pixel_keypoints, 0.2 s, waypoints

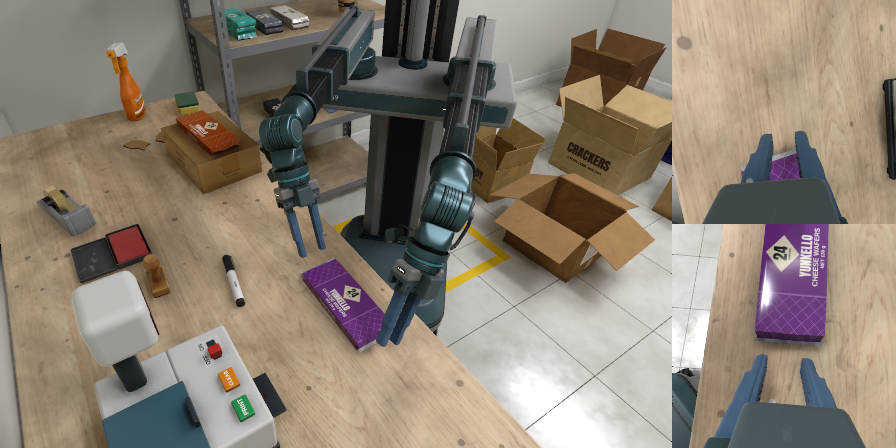R -50 48 944, 22 92 31, -85 34 -40, 33. L 90 189 769, -33 90 28, -76 -8 -65, 22. Camera 692, 1 -76 -65

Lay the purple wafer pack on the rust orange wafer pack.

R464462490484535503466546508 L573588492543679512561672509
